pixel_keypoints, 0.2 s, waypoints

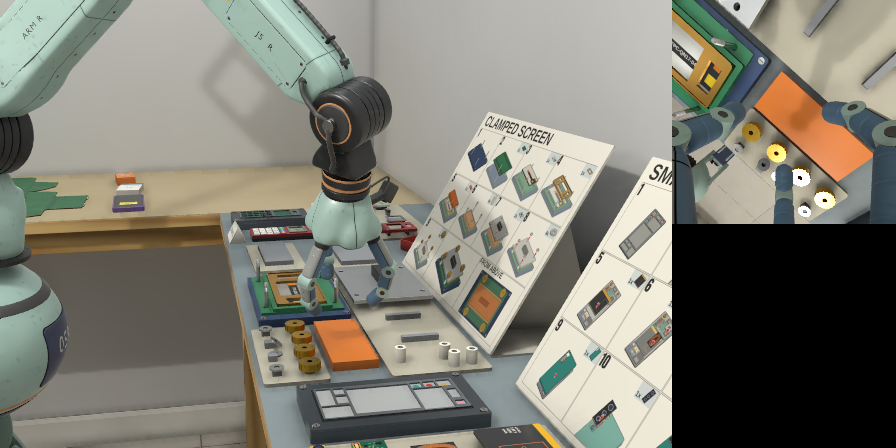R 3 87 1077, -6 85 52, 32 51 -80, 75, tips 0 -45 146, 39 23 147, -39 23 147. Base. Camera 410, -1 -97 -24

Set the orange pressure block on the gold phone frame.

R510507494497586500512657495t500500500i500500500m500500500 B500500500
